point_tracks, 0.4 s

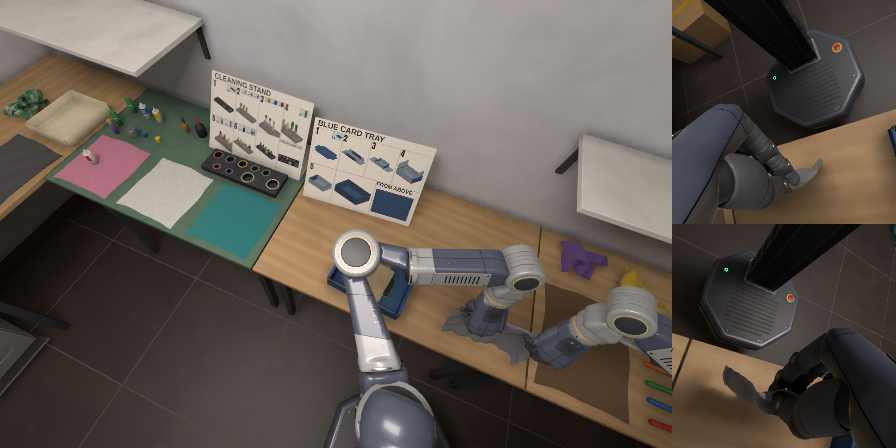R 491 285 739, 18 16 97, -62 78 -2, 0, tips 15 46 121, 22 55 125, 4 54 125, -13 50 122, -27 52 109. L 315 214 768, 2 11 99, 12 -99 10, 0, tips 8 -43 124, 18 -43 123, 3 -55 128, -13 -47 122, -28 -49 110. Base. Camera 1004, 5 -50 -86
0: (570.7, 355.9, 0.622)
1: (545.2, 340.0, 0.739)
2: (540.0, 346.7, 0.738)
3: (0.015, 0.046, 0.121)
4: (0.022, 0.055, 0.125)
5: (0.004, 0.054, 0.125)
6: (-0.013, 0.050, 0.122)
7: (-0.027, 0.052, 0.109)
10: (485.5, 319.9, 0.648)
11: (463.6, 306.0, 0.769)
12: (462.9, 314.3, 0.766)
13: (0.008, -0.043, 0.124)
14: (0.018, -0.043, 0.123)
15: (0.003, -0.055, 0.128)
16: (-0.013, -0.047, 0.122)
17: (-0.028, -0.049, 0.110)
base: (0.000, 0.000, 0.000)

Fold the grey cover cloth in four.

3: (0.017, 0.058, 0.116)
4: (0.020, 0.045, 0.121)
5: (0.004, 0.050, 0.123)
7: (-0.027, 0.053, 0.109)
13: (0.018, -0.065, 0.115)
14: (0.019, -0.036, 0.119)
15: (0.005, -0.043, 0.122)
